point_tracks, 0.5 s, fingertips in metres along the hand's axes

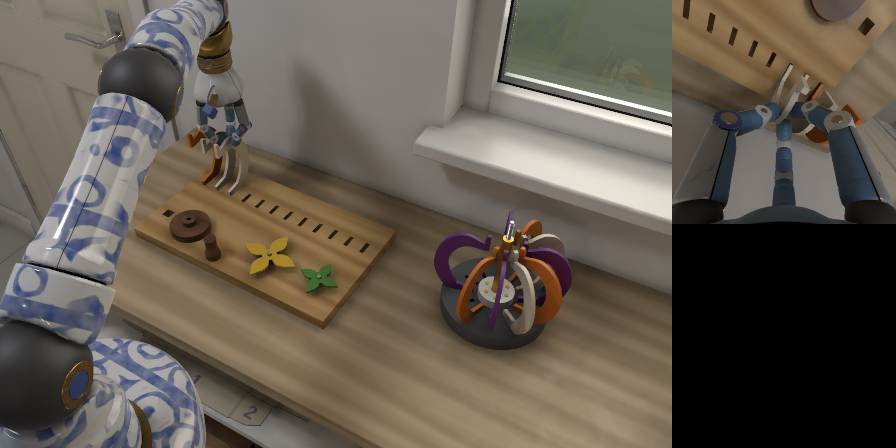R -203 -166 1175, 4 73 69, -85 -34 40, 12, tips 0 -14 147, 12 7 147, -12 7 147. Base. Camera 816, -2 -73 -68
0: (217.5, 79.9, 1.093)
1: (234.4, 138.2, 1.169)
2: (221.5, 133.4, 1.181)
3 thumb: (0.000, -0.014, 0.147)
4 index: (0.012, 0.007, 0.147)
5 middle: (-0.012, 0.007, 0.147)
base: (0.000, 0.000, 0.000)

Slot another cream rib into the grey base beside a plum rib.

0: (215.6, 68.0, 1.077)
1: (231.5, 127.3, 1.154)
2: (221.3, 123.7, 1.164)
3 thumb: (0.000, -0.014, 0.146)
4 index: (0.004, 0.002, 0.146)
5 middle: (-0.011, 0.006, 0.146)
